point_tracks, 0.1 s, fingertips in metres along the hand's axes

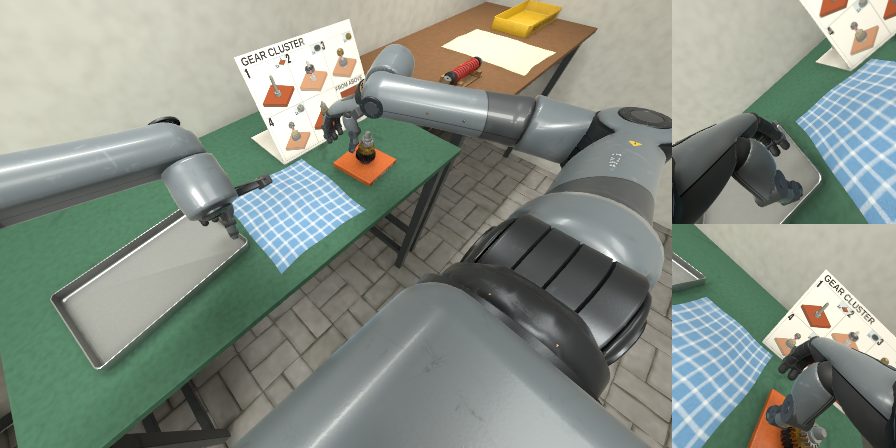R 15 -210 683, 1 59 81, -74 -53 40, 49, tips 17 14 124, 27 79 125, 6 80 125, -15 79 121. L -236 -1 571, 0 60 80, 65 60 -46, 49, tips 17 -14 124, 26 -79 125, 6 -80 125, -16 -80 121. Base. Camera 1381, 0 -60 -80
0: (341.2, 95.0, 0.586)
1: (351.1, 146.6, 0.669)
2: (330.8, 135.5, 0.697)
3 thumb: (0.017, 0.014, 0.124)
4 index: (0.027, 0.079, 0.125)
5 middle: (0.006, 0.080, 0.125)
6 ring: (-0.015, 0.079, 0.121)
10: (202.5, 181.5, 0.475)
11: (232.2, 232.4, 0.555)
12: (217.2, 212.9, 0.587)
13 thumb: (0.017, -0.014, 0.124)
14 index: (0.026, -0.079, 0.125)
15 middle: (0.006, -0.080, 0.125)
16 ring: (-0.016, -0.080, 0.121)
base: (0.000, 0.000, 0.000)

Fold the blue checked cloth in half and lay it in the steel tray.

0: (333.9, 116.5, 0.609)
1: (343.2, 164.3, 0.691)
2: (325.3, 151.9, 0.721)
3 thumb: (0.016, 0.014, 0.124)
4 index: (0.026, 0.080, 0.125)
6 ring: (-0.015, 0.080, 0.121)
10: (222.7, 180.1, 0.509)
11: (248.2, 228.0, 0.589)
12: (233.1, 209.6, 0.621)
14 index: (0.027, -0.079, 0.125)
